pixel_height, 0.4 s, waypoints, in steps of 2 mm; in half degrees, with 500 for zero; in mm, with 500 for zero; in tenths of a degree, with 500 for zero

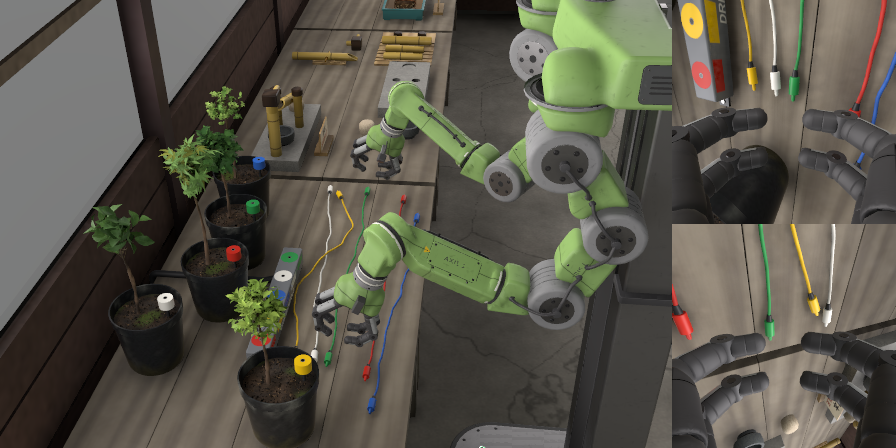R 46 1056 1803, -34 90 29, -92 -38 10, 26, tips 18 -21 131, 18 21 130, -18 21 130, -18 -21 130. L -41 1054 1179, -40 91 7, 90 41 -12, 26, tips 18 21 131, 18 -21 130, -18 -21 130, -18 21 130. Base. Camera 1969, -2 56 83, 100 4 0

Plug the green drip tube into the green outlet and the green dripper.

R370177444500500500500i500500500m500500500r500500500 L337342445500500500501t500500500i500499500m500499500r500501500 B500500500
